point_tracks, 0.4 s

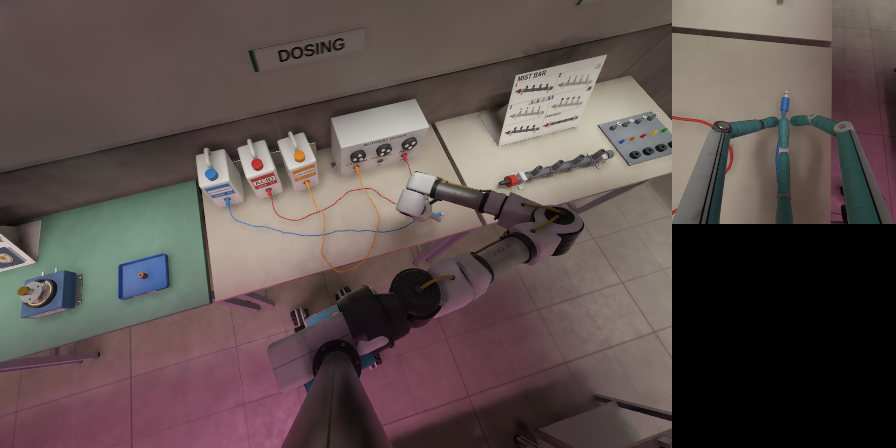R 383 -36 1115, 51 9 86, -4 100 -8, 19, tips 0 -16 200, 15 9 200, 12 -7 186. Base. Camera 1078, -1 -36 -93
0: (422.1, 210.4, 1.012)
1: (429.1, 209.6, 1.117)
2: (429.0, 219.0, 1.113)
3: (0.000, -0.016, 0.200)
4: (0.015, 0.009, 0.200)
5: (0.012, -0.007, 0.186)
base: (0.000, 0.000, 0.000)

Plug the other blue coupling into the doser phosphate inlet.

0: (422.2, 210.7, 1.016)
1: (429.3, 209.9, 1.120)
2: (429.1, 219.3, 1.117)
4: (0.016, 0.009, 0.200)
5: (0.011, -0.006, 0.186)
